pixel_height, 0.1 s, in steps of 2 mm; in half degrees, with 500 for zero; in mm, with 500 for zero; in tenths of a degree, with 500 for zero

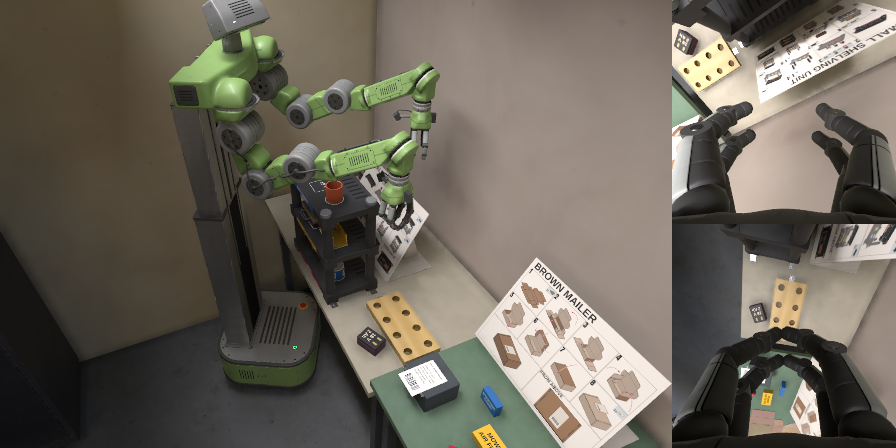R 155 862 1091, 0 100 0, 82 0 57, 0, tips 18 -8 146, 18 5 146, -18 6 146, -18 -7 146. L 261 796 1412, 0 100 0, 11 0 99, 70, tips 19 43 147, 18 -43 146, -18 -43 147, -18 43 146. Base. Camera 2022, -2 62 78, 100 3 0

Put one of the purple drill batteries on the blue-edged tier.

R395222580500500500500t500502499i500497499m500497498r500503498 L417148613500500500501t500500500i500499500m500500500r500501500 B522512500
